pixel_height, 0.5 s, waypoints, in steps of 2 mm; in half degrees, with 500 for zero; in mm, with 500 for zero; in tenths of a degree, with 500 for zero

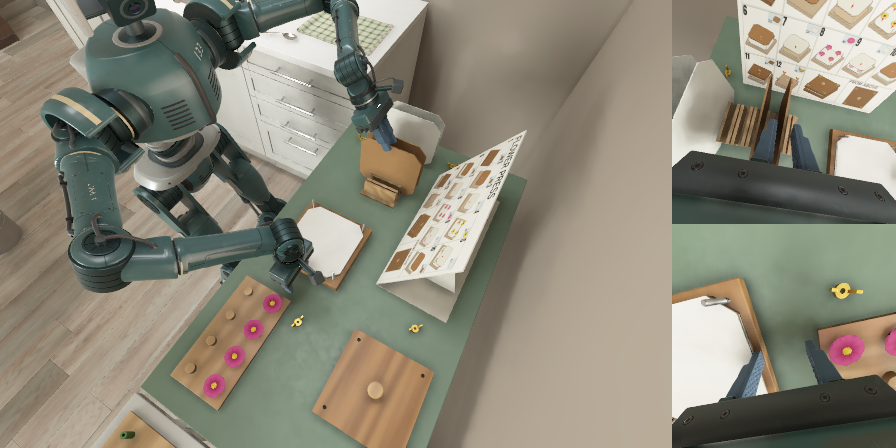R -107 804 335, 0 100 0, -50 0 -87, 58. L 131 647 642, 49 82 -28, -51 1 -86, 21. Base. Camera 1680, -1 85 52, 100 1 0

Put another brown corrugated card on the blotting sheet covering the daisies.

R296276438 L390146510500499499479
